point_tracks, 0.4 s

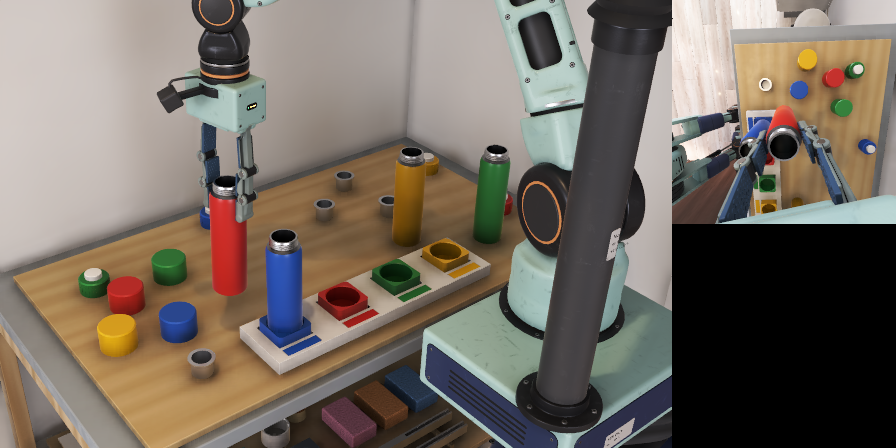R -152 -36 1251, -4 87 50, -78 -34 53, 50. Base. Camera 864, 1 -86 -52
0: (225.1, 118.3, 1.191)
1: (245.0, 205.6, 1.232)
2: (209.5, 189.5, 1.269)
base: (0.000, 0.000, 0.000)

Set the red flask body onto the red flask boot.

0: (297.2, 108.9, 1.250)
1: (310.1, 192.2, 1.291)
2: (280.3, 178.8, 1.325)
